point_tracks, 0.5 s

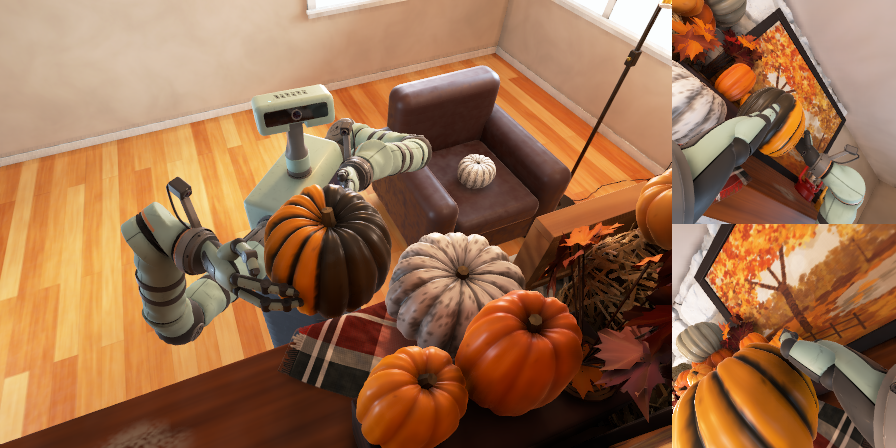R -60 47 531, 98 -14 12, 19 68 -71, 7, tips 44 75 59, 18 92 103, 2 96 105. L -45 -51 678, -89 24 -39, -46 -41 79, 25, tips 47 -87 63, 22 -121 81, 3 -129 85. Camera 2209, -3 -66 -75
0: (190.3, 275.0, 0.517)
1: (286.4, 252.1, 0.541)
2: (288.7, 268.1, 0.522)
3: (0.044, 0.075, 0.059)
4: (0.018, 0.092, 0.103)
5: (0.002, 0.096, 0.105)
10: (370.5, 176.6, 0.725)
11: (301.4, 186.5, 0.696)
12: (313.0, 196.5, 0.660)
13: (0.047, -0.087, 0.063)
14: (0.022, -0.121, 0.081)
15: (0.003, -0.129, 0.085)

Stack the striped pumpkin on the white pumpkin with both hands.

0: (240.7, 240.6, 0.489)
1: (340.4, 221.2, 0.510)
2: (343.5, 232.7, 0.496)
3: (0.044, 0.074, 0.059)
4: (0.018, 0.083, 0.106)
5: (0.003, 0.087, 0.107)
10: (405.1, 154.5, 0.698)
11: (336.2, 165.8, 0.664)
12: (350.1, 172.7, 0.631)
14: (0.022, -0.120, 0.081)
15: (0.007, -0.123, 0.091)
